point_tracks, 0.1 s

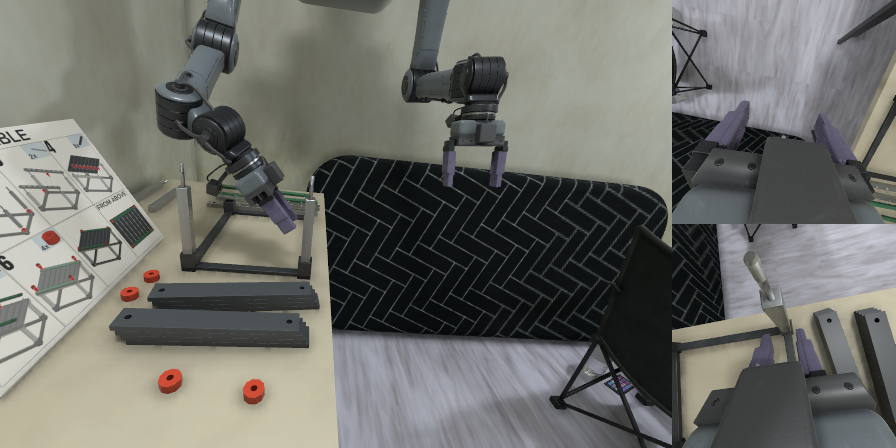R -97 -5 610, 52 77 38, 5 42 -91, 34. L 293 -93 650, -1 98 22, -100 1 -5, 94. Base. Camera 381, 12 -91 -40
0: (250.0, 171.0, 0.564)
1: (288.3, 215.1, 0.634)
2: (285.8, 226.1, 0.585)
10: (476.8, 121.6, 0.624)
11: (444.8, 180.0, 0.647)
12: (496.3, 180.1, 0.653)
base: (0.000, 0.000, 0.000)

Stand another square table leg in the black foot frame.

0: (245.0, 155.3, 0.552)
1: (284.5, 202.1, 0.622)
2: (281.4, 212.3, 0.573)
10: (476.7, 121.7, 0.624)
11: (444.7, 180.0, 0.647)
12: (496.3, 180.1, 0.653)
